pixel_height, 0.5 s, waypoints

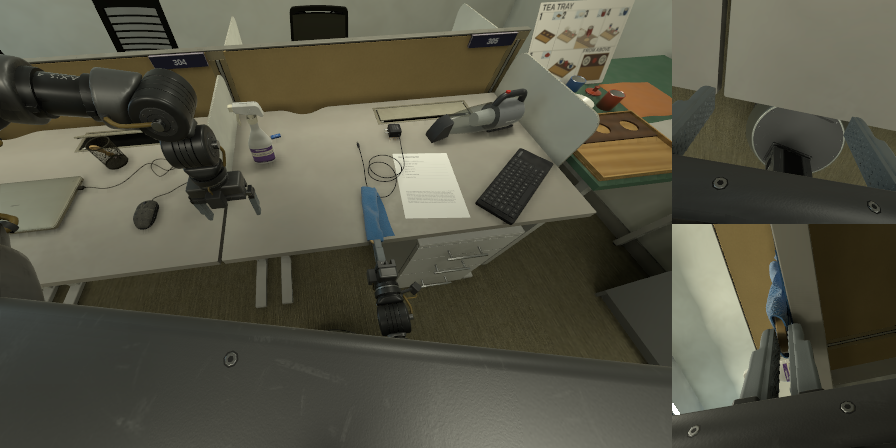R 122 635 315, -10 4 99, 0 100 -4, 10. L -260 504 344, 0 100 0, 99 0 14, 110. Base. Camera 645, 0 85 52, 100 0 0

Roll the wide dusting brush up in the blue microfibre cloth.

R379243016495502575495 L233211141500500500501 B500500500
